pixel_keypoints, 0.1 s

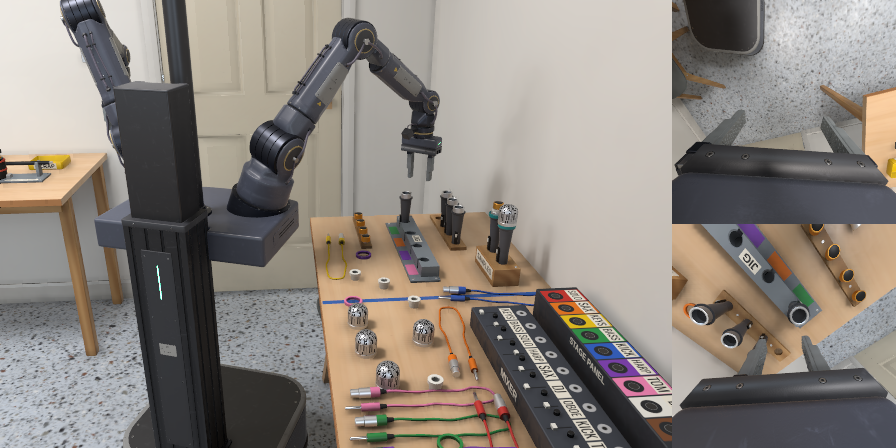R 253 -148 1789, 0 92 38, -84 -21 49, 50. L -682 -314 1919, 0 92 38, -96 -10 24, 110. Base. Camera 734, 0 -92 -38

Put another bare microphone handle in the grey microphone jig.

R600368506609427510587424501 L285299500 B500500500
